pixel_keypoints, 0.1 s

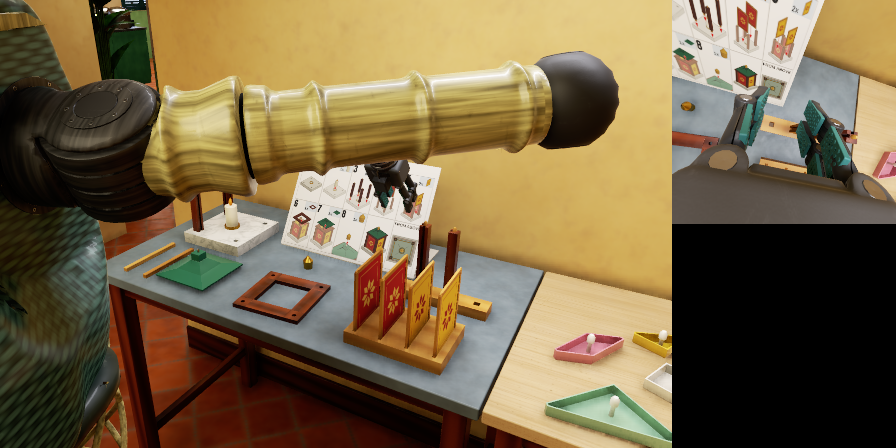R 145 -61 1279, 29 51 81, 87 21 -45, 49. Base. Camera 718, 0 -91 -41

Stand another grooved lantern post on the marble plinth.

R564420484560462485587470484 B500500500
